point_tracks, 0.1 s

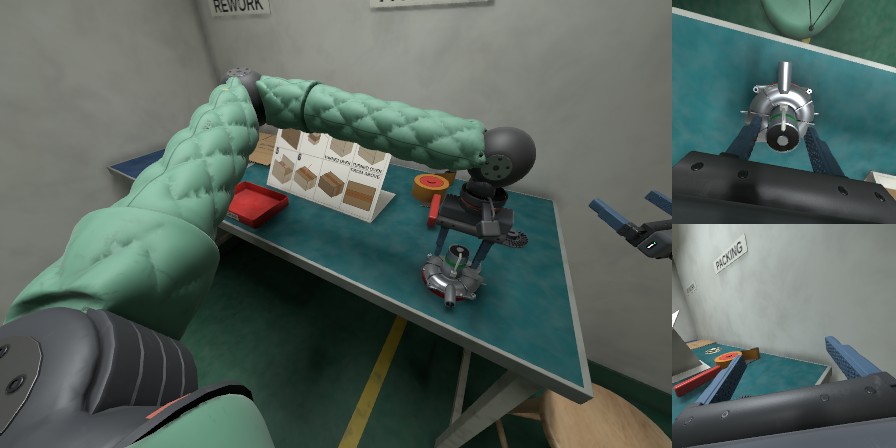R 599 -46 500, -10 -71 69, 99 -14 0, 110. L 247 64 496, 0 79 62, -85 -32 41, 60. Base. Head 31 38. Camera 435, -1 -79 -62
0: (690.8, 245.9, 0.417)
1: (594.5, 204.9, 0.500)
2: (656.7, 196.3, 0.500)
10: (476.9, 205.5, 0.422)
11: (435.8, 247.3, 0.512)
12: (477.4, 261.9, 0.479)
base: (0.000, 0.000, 0.000)
head: (0.547, 0.659)

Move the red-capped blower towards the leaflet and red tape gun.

0: (690.7, 245.9, 0.417)
1: (594.5, 204.9, 0.500)
2: (656.6, 196.3, 0.500)
10: (476.5, 206.6, 0.423)
11: (435.6, 248.2, 0.513)
12: (477.1, 262.8, 0.480)
head: (0.546, 0.659)
